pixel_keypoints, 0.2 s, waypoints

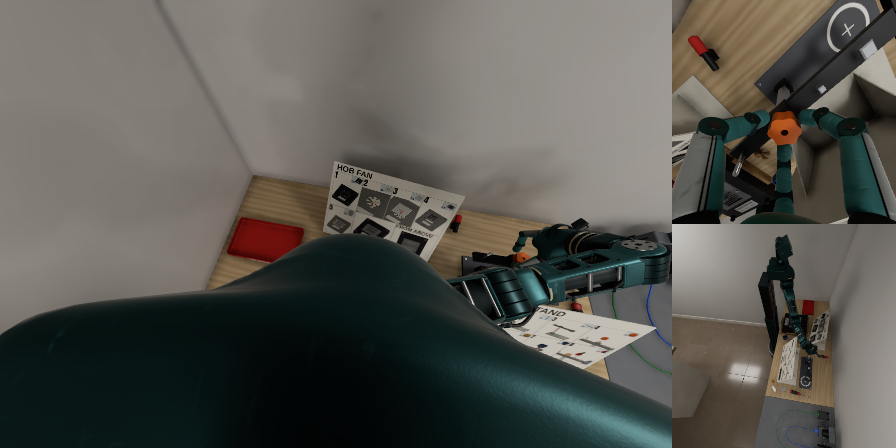R 536 99 644, 1 41 91, 13 90 -41, 41, tips 0 -28 152, 25 14 152, -25 14 152. Base. Camera 1691, 0 -41 -91

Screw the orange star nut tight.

R723530498675534499694566498t500499500i500500500m499501500 B500500500
